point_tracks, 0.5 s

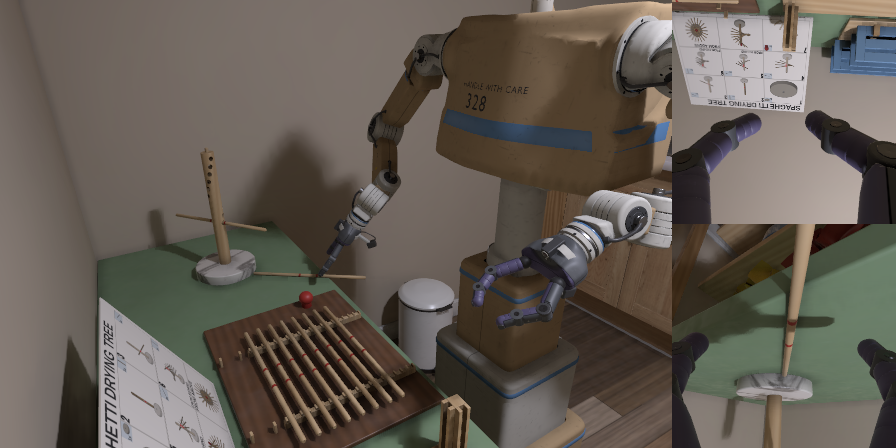R -27 107 1283, -54 73 41, -15 40 -90, 114, tips 0 -65 146, 0 65 147. L 224 121 627, -81 57 -11, 41 44 -80, 33, tips 0 24 146, 0 -25 147. Base. Camera 654, -5 -92 -39
0: (348.2, 229.8, 1.233)
1: (329.4, 249.4, 1.343)
2: (321.4, 271.1, 1.222)
3: (0.000, -0.065, 0.146)
4: (0.000, 0.065, 0.147)
10: (556.0, 259.0, 0.640)
11: (505.5, 319.4, 0.606)
12: (479.6, 297.4, 0.648)
13: (0.000, 0.024, 0.146)
14: (0.000, -0.025, 0.147)
base: (0.000, 0.000, 0.000)

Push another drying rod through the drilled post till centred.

0: (348.2, 229.8, 1.233)
1: (328.6, 251.6, 1.330)
2: (322.3, 268.5, 1.236)
3: (0.000, -0.052, 0.146)
4: (0.000, 0.045, 0.147)
10: (556.0, 259.1, 0.640)
11: (497.0, 312.3, 0.619)
12: (487.2, 304.0, 0.635)
13: (0.000, 0.007, 0.141)
14: (0.000, -0.001, 0.139)
